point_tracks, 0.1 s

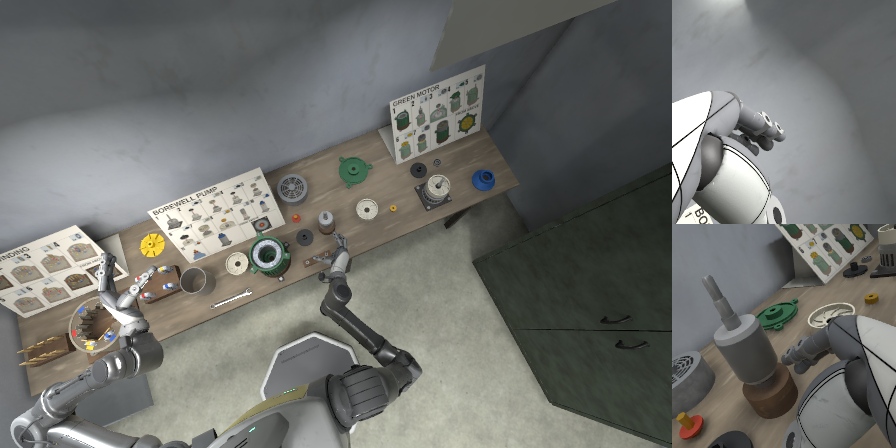R -42 86 1386, -58 -39 71, 69 -69 19, 104, tips 9 -10 133, 26 112 135, 7 113 135, -11 44 71. L -525 102 896, 25 -95 20, 97 24 -9, 104, tips 9 10 133, 25 -112 135, 7 -113 135, -11 -113 131. Base. Camera 1436, -1 -28 -96
0: (342.6, 259.3, 1.301)
1: (313.1, 256.3, 1.374)
2: (335.3, 234.0, 1.398)
3: (0.009, -0.010, 0.133)
4: (0.026, 0.112, 0.135)
5: (0.007, 0.113, 0.135)
6: (-0.011, 0.044, 0.071)
10: (109.5, 310.7, 0.872)
11: (149.8, 269.4, 0.890)
12: (105.1, 257.4, 0.902)
13: (0.009, 0.010, 0.133)
14: (0.025, -0.112, 0.135)
15: (0.007, -0.113, 0.135)
16: (-0.011, -0.113, 0.131)
base: (0.000, 0.000, 0.000)

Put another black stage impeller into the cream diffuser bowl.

0: (336.1, 259.1, 1.304)
1: (306.8, 257.2, 1.376)
2: (328.2, 234.2, 1.401)
3: (0.009, -0.011, 0.133)
5: (0.007, 0.112, 0.135)
6: (-0.011, 0.044, 0.070)
10: (109.5, 310.8, 0.872)
11: (149.8, 269.6, 0.890)
12: (105.2, 257.5, 0.902)
